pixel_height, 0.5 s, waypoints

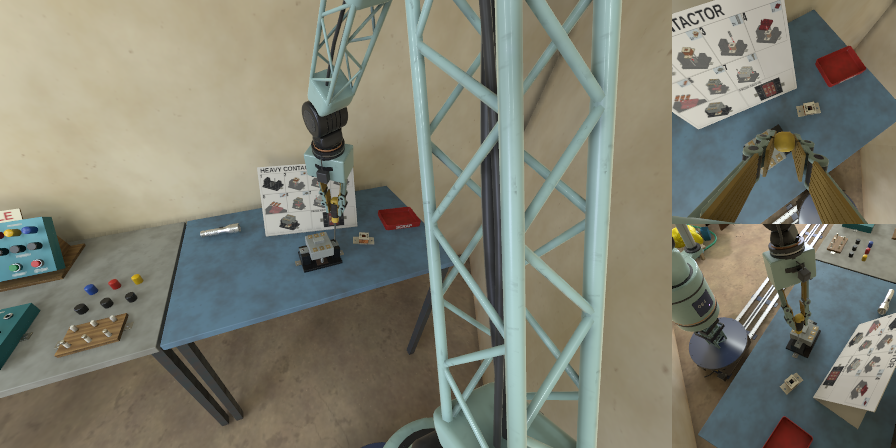R -4 484 718, 7 96 26, 93 4 -37, 31. Base. Head -20 38. Camera 725, 0 61 79, 100 0 0

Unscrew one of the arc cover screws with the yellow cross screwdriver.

R335206240500445498469
